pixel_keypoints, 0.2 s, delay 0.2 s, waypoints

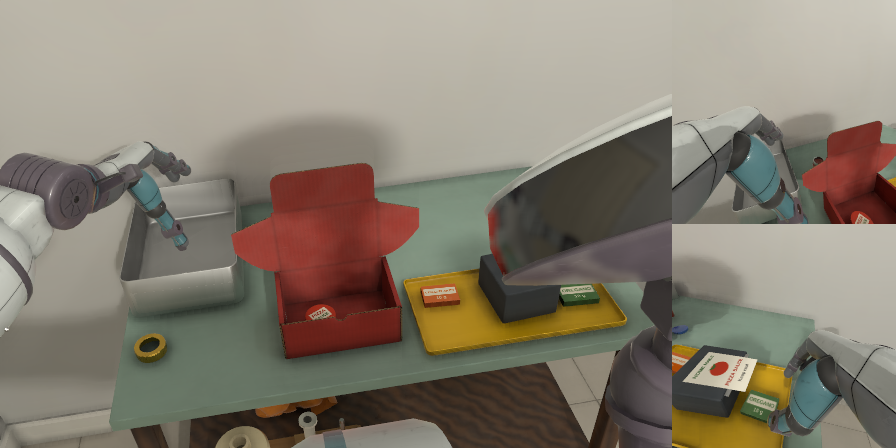R 508 60 1173, -35 77 54, -6 -59 81, 39, tips 21 17 153, 22 99 155, 9 54 93. L -246 -33 983, 46 48 75, 16 78 -60, 119, tips 21 14 152, 30 -130 154, 6 -130 154. Base. Camera 883, -7 -80 -60

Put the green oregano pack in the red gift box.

R800485511768575511756544510t500500500i500500500m500501500 L289404500343520501342418500t500500500i500500500m500500500 B500500500
